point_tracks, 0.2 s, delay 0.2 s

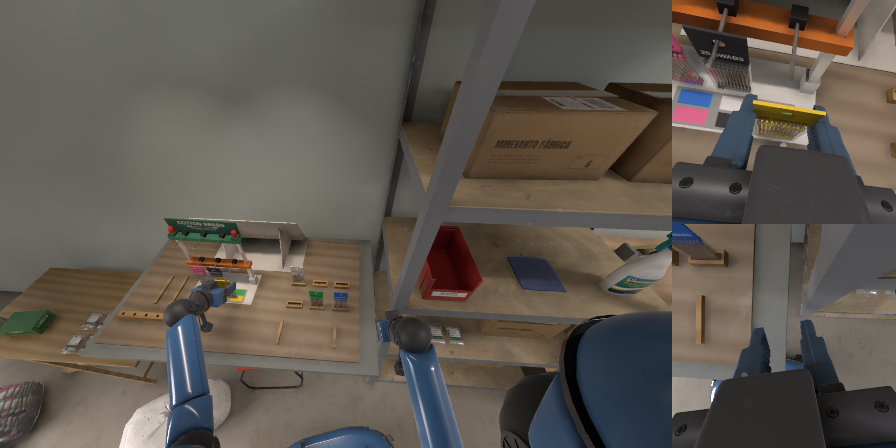R 154 313 734, -7 31 95, 99 -11 10, 31. L -399 223 854, 7 -7 100, 100 6 -6, 49. Base. Head -12 44. Camera 1673, 0 -72 -69
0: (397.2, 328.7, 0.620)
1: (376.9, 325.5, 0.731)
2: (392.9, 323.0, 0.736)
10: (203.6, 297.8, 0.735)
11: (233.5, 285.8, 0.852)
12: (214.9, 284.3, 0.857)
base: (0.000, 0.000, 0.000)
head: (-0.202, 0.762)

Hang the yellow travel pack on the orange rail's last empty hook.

0: (397.2, 328.5, 0.620)
1: (377.0, 325.4, 0.731)
2: (393.0, 322.9, 0.737)
10: (205.9, 293.4, 0.745)
11: (233.9, 282.2, 0.863)
12: (218.0, 280.9, 0.867)
